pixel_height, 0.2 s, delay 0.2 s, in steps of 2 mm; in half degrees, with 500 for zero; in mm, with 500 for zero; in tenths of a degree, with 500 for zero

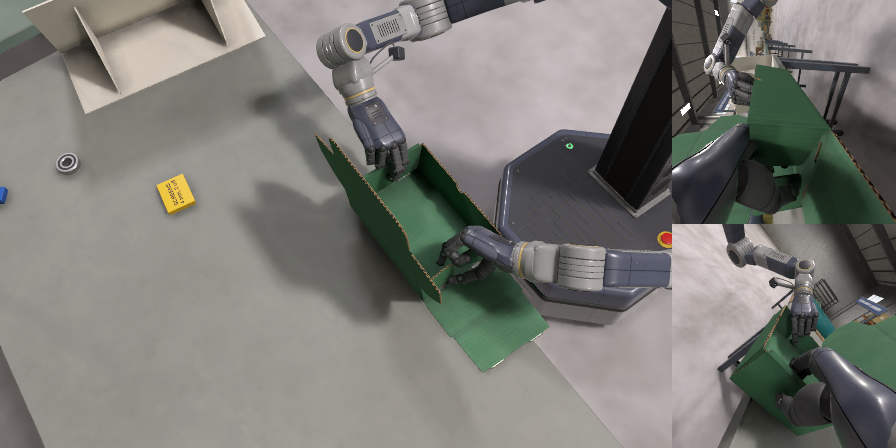R 0 1140 710, -2 95 -32, 57 -25 -79, 3, tips 15 47 122, 23 65 124, 6 65 124, -10 43 56, -22 42 51. L 99 1158 506, -72 66 -23, 44 18 -88, 11, tips 15 -29 125, 15 -65 125, 6 -44 74, -10 -40 66, -21 -39 60. Base. Camera 1989, -7 88 46, 100 8 0

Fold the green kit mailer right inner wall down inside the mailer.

R385164426474494482497t506534478i498482493m499480490r500500500l501499501 L448269415500500501499t500499499i500499500m501501501r500500500l501500499
